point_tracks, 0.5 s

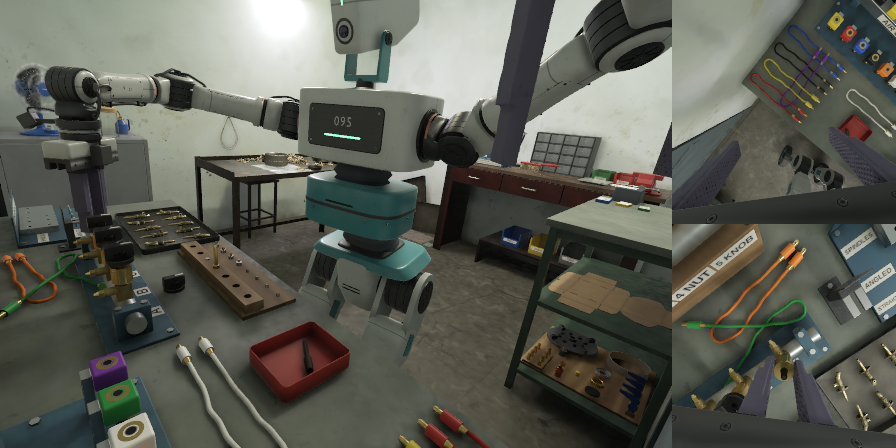R -486 -1 694, -8 94 32, 4 -32 95, 27. L 204 -55 275, -8 95 32, -100 -7 -2, 128. Base. Camera 1195, 8 -94 -32
0: (84.5, 162.8, 0.655)
1: (85.2, 226.2, 0.671)
2: (101.7, 218.8, 0.716)
10: (644.6, -21.0, 0.237)
11: (499.3, 147.6, 0.273)
12: (680.8, 161.7, 0.277)
base: (0.000, 0.000, 0.000)

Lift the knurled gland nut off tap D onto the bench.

0: (83.7, 161.0, 0.655)
1: (95.9, 221.8, 0.689)
2: (90.2, 219.7, 0.697)
10: (645.1, -21.0, 0.237)
11: (499.9, 147.3, 0.274)
12: (681.1, 161.5, 0.277)
